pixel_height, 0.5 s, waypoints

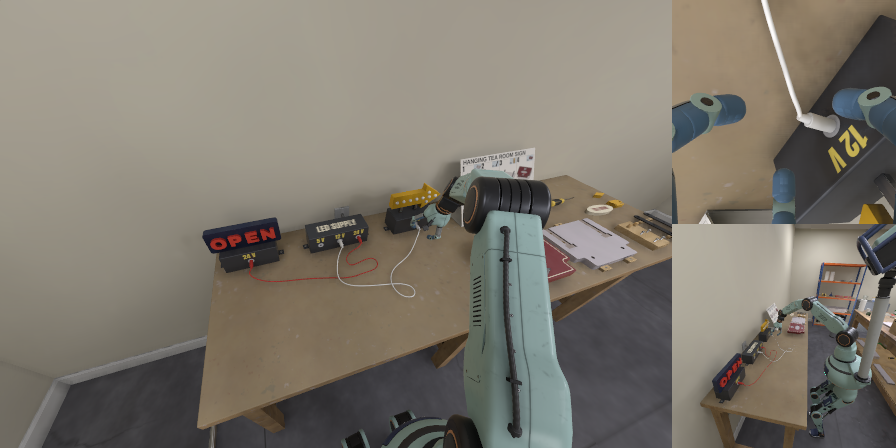R 370 639 674, -8 95 31, -27 -32 91, 68, tips 0 -37 145, 39 22 146, -39 22 146. Base. Camera 709, 0 67 74, 100 0 0

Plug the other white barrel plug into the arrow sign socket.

R441222158499500500506t500492501i500500500m500500500 B500500500
